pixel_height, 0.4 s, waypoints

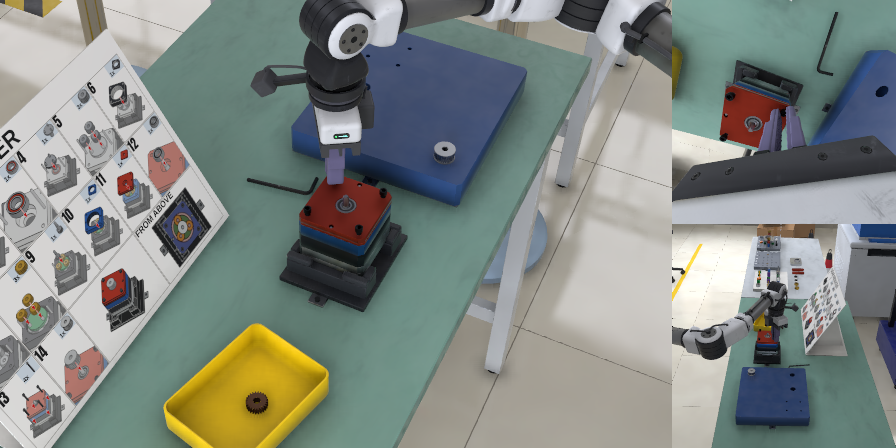R 4 907 934, -1 100 -1, -13 1 99, 8. Camera 1024, 0 73 68, 100 -1 0

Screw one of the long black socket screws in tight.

R333169117500603499492
